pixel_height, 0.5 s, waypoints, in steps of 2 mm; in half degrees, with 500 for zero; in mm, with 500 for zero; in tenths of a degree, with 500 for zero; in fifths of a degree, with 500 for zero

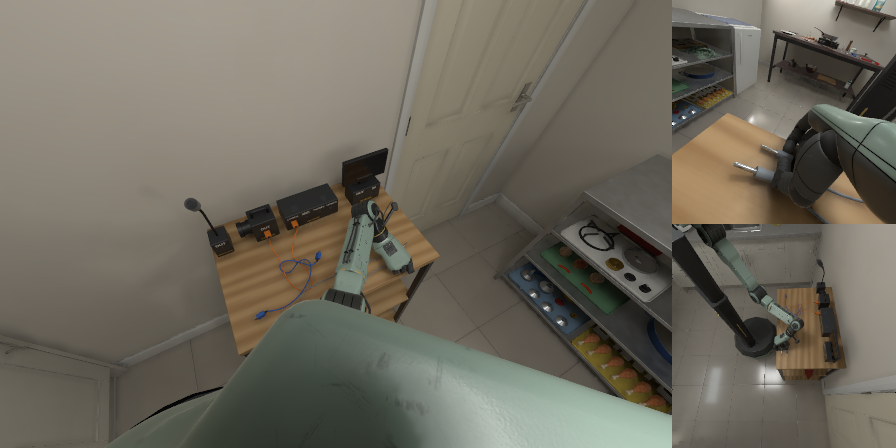R 233 837 457, 30 94 17, 49 0 -87, 0, tips 23 44 126, 25 70 128, 8 52 82, -13 49 73. Base. Head -71 53. Camera 1694, 0 80 60, 100 0 0

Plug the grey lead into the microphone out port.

R400261434500500500500t501515494i503484493m500501494r500502495 B500500500
